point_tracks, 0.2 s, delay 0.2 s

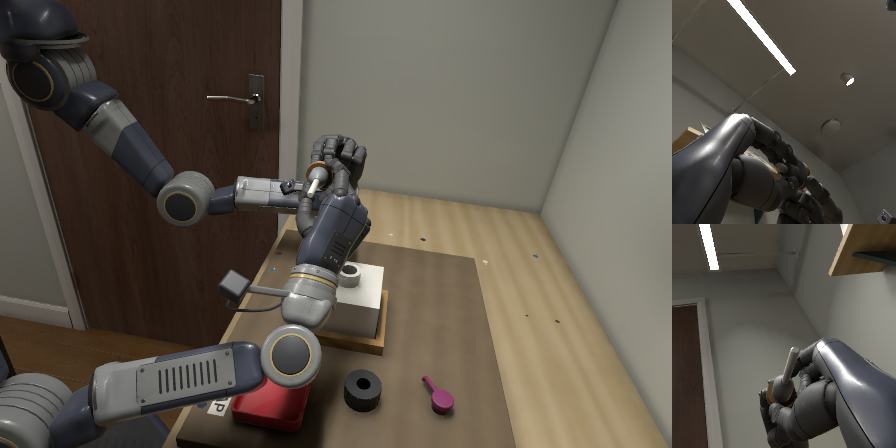R -26 -61 582, -23 -65 72, 71 -62 -34, 13, tips 14 30 123, 15 73 124, 6 44 66, -10 40 59, -21 40 54. L -19 -76 607, -13 36 -92, -10 92 37, 9, tips 15 -34 124, 25 -58 126, 7 -58 125, -10 -43 56, -22 -42 51. Base. Camera 514, 8 -87 -49
0: (336.3, 237.7, 0.495)
1: (308.1, 186.1, 0.588)
2: (324.7, 170.3, 0.576)
3: (0.014, 0.030, 0.123)
4: (0.015, 0.073, 0.124)
5: (0.006, 0.044, 0.066)
6: (-0.010, 0.040, 0.059)
7: (-0.021, 0.040, 0.054)
10: (332.6, 152.5, 0.718)
11: (320.7, 179.6, 0.612)
12: (322.3, 160.0, 0.601)
13: (0.015, -0.034, 0.124)
14: (0.025, -0.058, 0.126)
15: (0.007, -0.058, 0.125)
16: (-0.010, -0.043, 0.056)
17: (-0.022, -0.042, 0.051)
base: (0.000, 0.000, 0.000)

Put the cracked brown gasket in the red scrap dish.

0: (336.0, 244.2, 0.480)
1: (310.9, 186.5, 0.570)
2: (321.3, 176.7, 0.563)
3: (0.023, 0.077, 0.095)
4: (0.026, 0.018, 0.091)
5: (0.006, 0.045, 0.062)
6: (-0.010, 0.041, 0.056)
7: (-0.021, 0.041, 0.052)
10: (332.5, 152.4, 0.721)
11: (320.8, 176.3, 0.614)
12: (321.9, 162.8, 0.607)
13: (0.020, -0.058, 0.115)
14: (0.021, -0.042, 0.119)
15: (0.006, -0.045, 0.119)
16: (-0.011, -0.043, 0.056)
